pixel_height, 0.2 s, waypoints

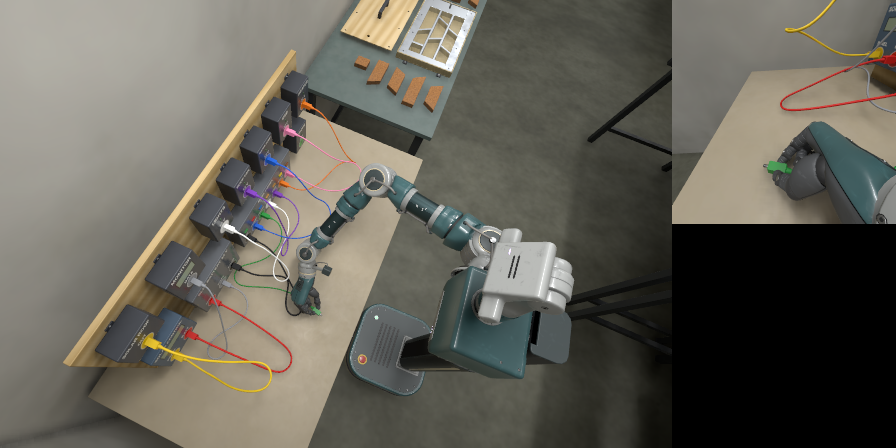R 30 1195 191, 46 78 -42, -68 0 -73, 1, tips 15 34 124, 16 56 125, 6 44 71, -10 40 63, -21 39 56. Base. Camera 1211, 8 91 40, 100 -9 0

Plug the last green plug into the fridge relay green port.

R314309016500500500499t505533485i507469482m500500498r500500497l500501498 B500500500
